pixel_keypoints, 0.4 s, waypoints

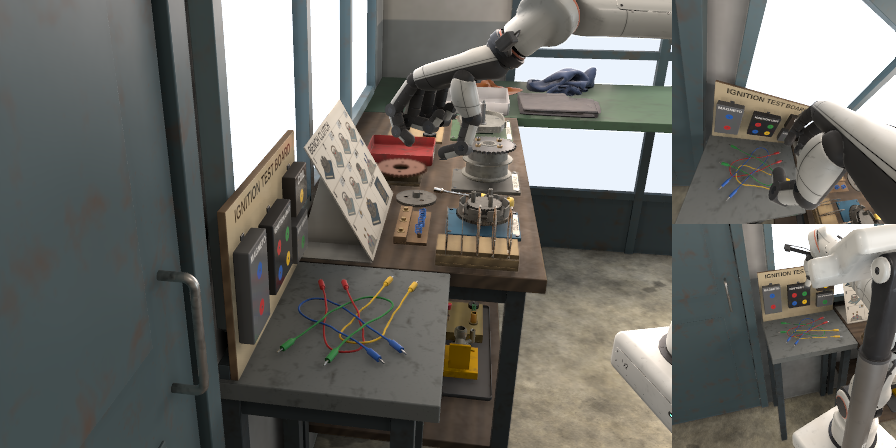R 145 -119 1154, -21 92 32, -81 -35 47, 28, tips 23 30 159, 24 97 157, 8 62 106, -14 57 94, -30 55 85. Base. Camera 724, -1 -91 -41

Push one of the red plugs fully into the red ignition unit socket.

R587316540571422538555407542t501504496i500499500m500500500r500500500l500500500 B500500500
